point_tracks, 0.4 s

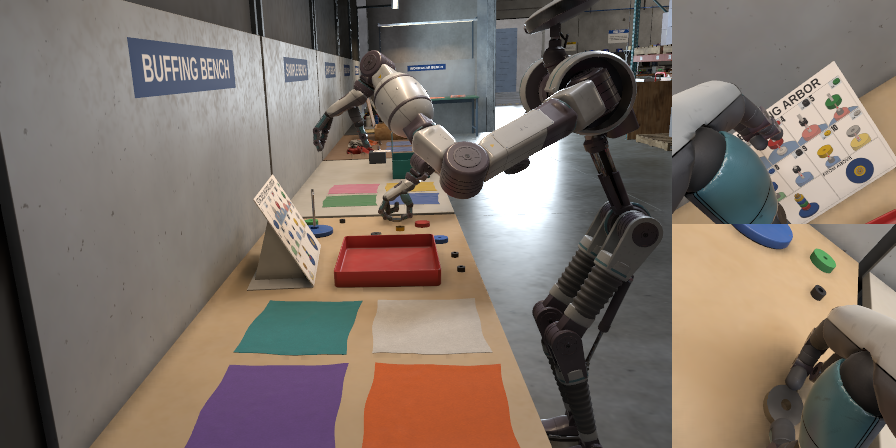R 244 -15 2417, 7 97 25, -99 5 11, 19, tips 25 31 133, 26 84 135, 9 55 81. L 22 -248 1856, 5 97 24, 99 -3 -10, 119, tips 22 14 152, 30 -130 154, 6 -130 154. Base. Camera 586, -5 -97 -24
0: (394.2, 190.2, 2.387)
1: (400.3, 219.1, 2.415)
2: (390.7, 219.6, 2.419)
3: (0.025, 0.031, 0.133)
4: (0.026, 0.084, 0.135)
5: (0.009, 0.055, 0.081)
10: (340.1, 103.5, 1.828)
11: (364.5, 142.0, 1.849)
12: (319.9, 143.9, 1.863)
13: (0.022, 0.014, 0.152)
14: (0.030, -0.130, 0.154)
15: (0.006, -0.130, 0.154)
base: (0.000, 0.000, 0.000)

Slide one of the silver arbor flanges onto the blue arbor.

0: (394.1, 186.6, 2.383)
1: (398.3, 215.7, 2.412)
2: (392.7, 216.0, 2.414)
3: (0.025, 0.035, 0.133)
4: (0.026, 0.081, 0.134)
10: (340.1, 103.5, 1.828)
11: (364.5, 141.9, 1.849)
12: (319.8, 143.8, 1.863)
